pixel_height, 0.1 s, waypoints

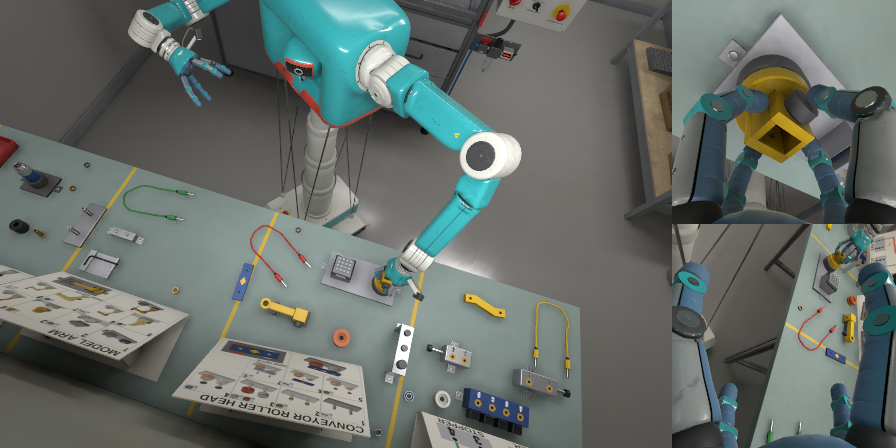R -296 758 793, 77 51 -37, -45 3 -89, 126, tips 0 -73 123, 72 0 123, 0 72 123, -72 0 123. L 247 996 292, -14 99 -3, -29 -7 -96, 49, tips 0 32 123, 25 0 123, 0 -30 123, -27 0 123. Base. Camera 1080, 8 90 43, 100 -9 0

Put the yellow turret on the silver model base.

R212086322 L388279090500500500523t500512501i518500500m500486500r484500500 B500500500
